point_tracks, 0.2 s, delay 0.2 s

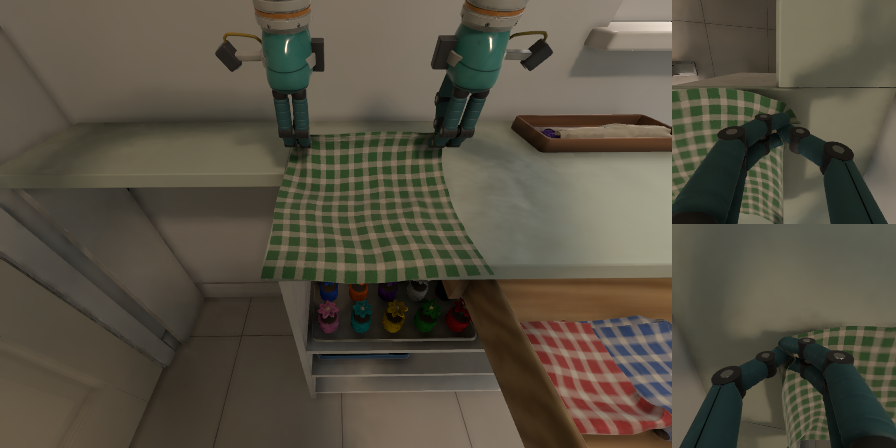R 163 -136 393, 0 56 83, -1 83 -56, 0, tips 0 -4 142, 12 4 144, -12 6 145. L -57 -135 396, -1 57 82, 1 -82 57, 0, tips 0 2 142, 12 -2 144, -12 -3 144. Base. Head 0 44. Camera 1045, 0 -72 -69
0: (474.9, 48.8, 0.293)
1: (438.4, 131.8, 0.399)
2: (441.2, 139.9, 0.387)
3: (0.000, -0.004, 0.142)
4: (0.012, 0.004, 0.144)
5: (-0.012, 0.006, 0.145)
10: (287.5, 50.8, 0.297)
11: (299.5, 133.0, 0.402)
12: (298.3, 141.0, 0.391)
13: (0.000, 0.002, 0.142)
14: (0.012, -0.002, 0.144)
15: (-0.012, -0.003, 0.144)
base: (0.000, 0.000, 0.000)
head: (0.001, 0.767)

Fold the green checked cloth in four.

0: (471.3, 53.6, 0.301)
1: (435.9, 131.5, 0.409)
2: (438.5, 139.9, 0.398)
3: (0.000, 0.009, 0.135)
4: (0.012, -0.006, 0.139)
5: (-0.012, -0.006, 0.139)
10: (288.6, 55.3, 0.306)
11: (300.4, 132.6, 0.413)
12: (299.3, 140.8, 0.402)
13: (0.000, -0.011, 0.135)
14: (0.012, 0.009, 0.139)
15: (-0.012, 0.006, 0.139)
